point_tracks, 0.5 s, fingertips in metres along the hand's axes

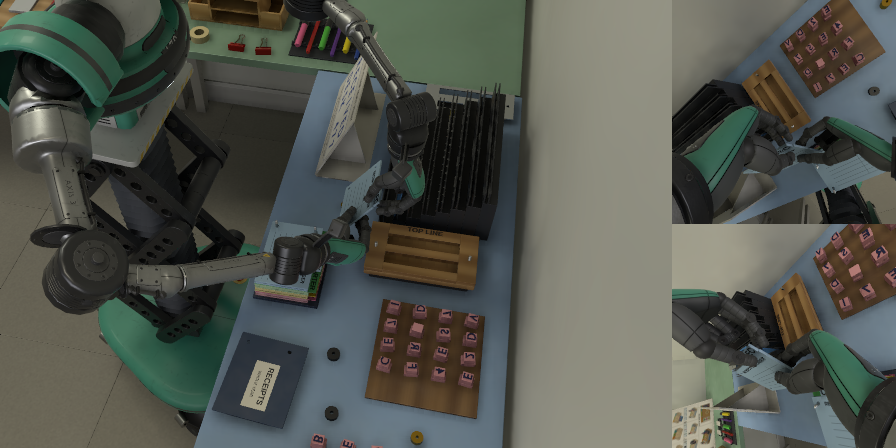R 37 -17 1323, 16 -67 72, 73 57 37, 0, tips 15 39 124, 23 54 125, 6 54 125, -10 42 57, -22 40 52. L 75 -40 1283, -63 39 67, -76 -49 -43, 15, tips 15 -32 125, 24 -61 125, 6 -61 125, -10 -41 62, -22 -40 56. Base. Camera 1184, 0 -61 -79
0: (344.6, 258.9, 1.237)
1: (350.6, 210.9, 1.320)
2: (358.2, 217.0, 1.327)
3 thumb: (0.015, 0.039, 0.124)
4 index: (0.023, 0.054, 0.125)
5 middle: (0.006, 0.054, 0.125)
6 ring: (-0.010, 0.042, 0.057)
7 little: (-0.022, 0.040, 0.052)
10: (422.4, 172.3, 1.203)
11: (368.7, 196.3, 1.276)
12: (382.7, 205.9, 1.291)
13 thumb: (0.015, -0.032, 0.125)
14 index: (0.024, -0.061, 0.125)
15 middle: (0.006, -0.061, 0.125)
16 ring: (-0.010, -0.041, 0.062)
17 little: (-0.022, -0.040, 0.056)
base: (0.000, 0.000, 0.000)

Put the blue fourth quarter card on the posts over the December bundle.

0: (328.5, 267.5, 1.237)
1: (336.1, 218.3, 1.319)
2: (342.8, 224.9, 1.328)
3 thumb: (0.016, 0.052, 0.120)
4 index: (0.022, 0.047, 0.124)
5 middle: (0.006, 0.048, 0.122)
6 ring: (-0.011, 0.042, 0.056)
7 little: (-0.022, 0.041, 0.051)
10: (432.5, 142.1, 1.205)
11: (387.4, 174.6, 1.289)
12: (403.3, 182.8, 1.298)
13 thumb: (0.015, -0.031, 0.125)
14 index: (0.024, -0.062, 0.125)
16 ring: (-0.010, -0.041, 0.066)
17 little: (-0.021, -0.039, 0.059)
